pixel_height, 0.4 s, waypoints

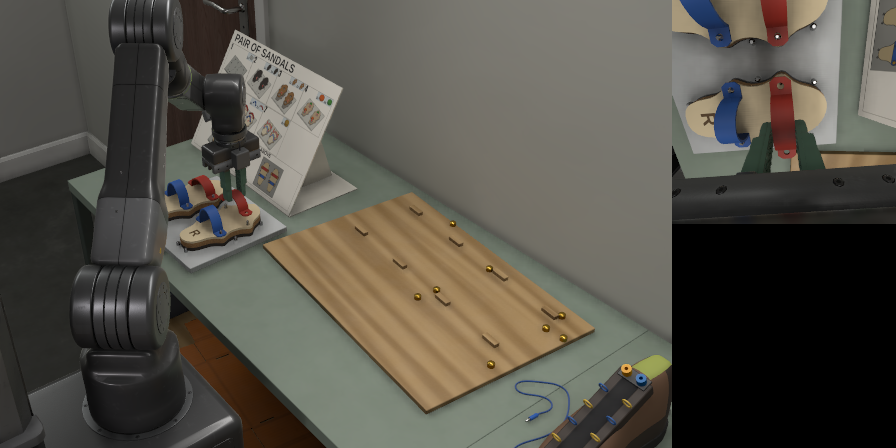R -217 974 1584, 0 100 0, 78 0 63, 22. Base. Camera 1071, 0 55 83, 100 1 0

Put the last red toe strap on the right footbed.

R234193093500500500478 B500500500
